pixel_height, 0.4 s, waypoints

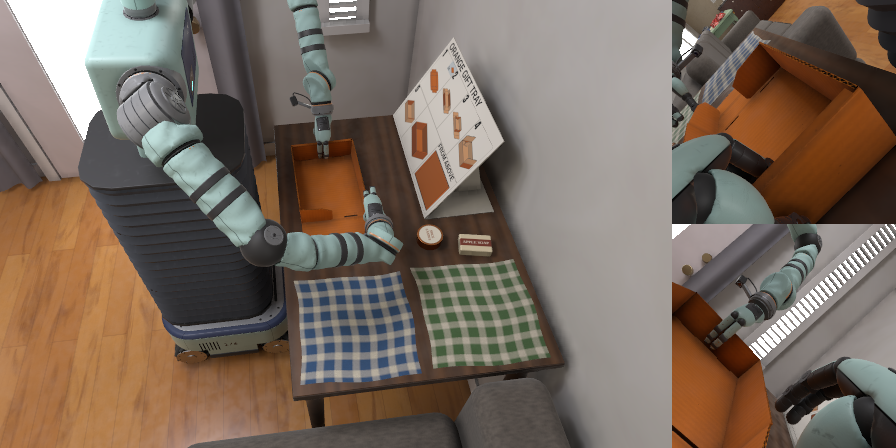R 75 1001 816, -2 82 57, -3 -57 82, 50, tips 12 8 104, 17 71 106, 3 70 105. L -50 1043 1059, -1 100 0, -17 0 99, 3, tips 14 -31 103, 19 -46 105, 4 -47 104. Base. Camera 1063, -1 79 61, 100 1 0

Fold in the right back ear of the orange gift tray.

R351200062500501501499t500500501i500500500m500501500 L321152019501500500497t502473485i498515493m500511494 B500500500
